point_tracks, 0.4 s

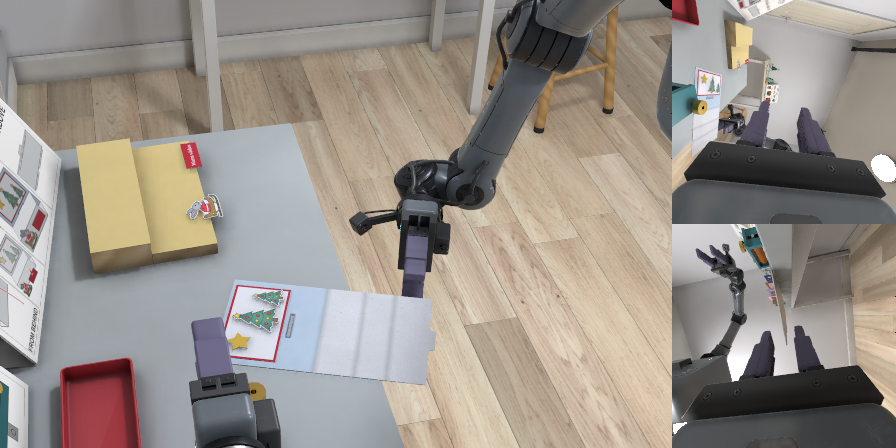R 105 80 1311, -12 65 -75, -2 76 65, 30. L -116 117 891, -22 -64 74, 2 -76 -65, 41. Camera 911, 2 -76 -65
0: (417.4, 224.5, 1.402)
1: (413.9, 268.2, 1.295)
2: (411.2, 294.9, 1.328)
10: (227.4, 455.5, 0.802)
11: (207.2, 327.0, 0.872)
12: (211.4, 371.4, 0.911)

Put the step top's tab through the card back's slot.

0: (418.6, 239.2, 1.377)
1: (414.4, 284.6, 1.270)
2: (411.9, 311.5, 1.303)
10: (227.3, 455.7, 0.802)
11: (207.2, 327.1, 0.871)
12: (211.3, 371.5, 0.911)
